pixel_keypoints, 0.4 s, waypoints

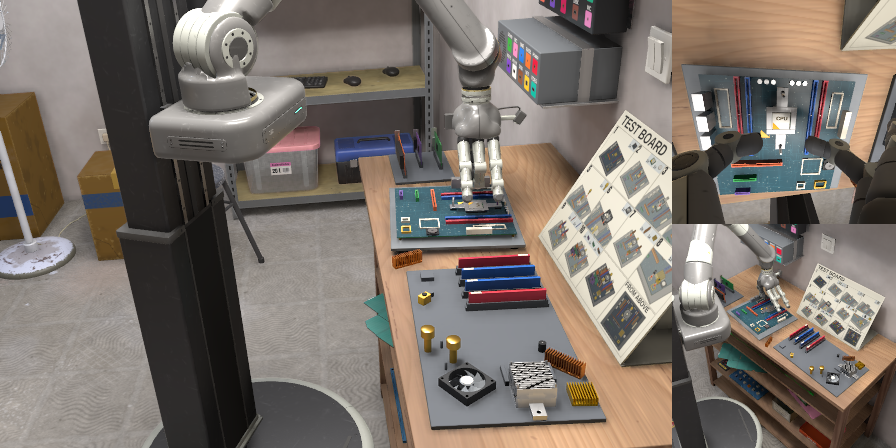R 300 -90 1512, 6 93 37, -6 37 -93, 49, tips 0 -37 158, 30 124 157, 0 35 161, -30 125 157. Base. Camera 717, -7 -89 -46

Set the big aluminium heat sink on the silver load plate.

R638355500632419529642456469t500448519i500500500m500550519r500500500 B500500500
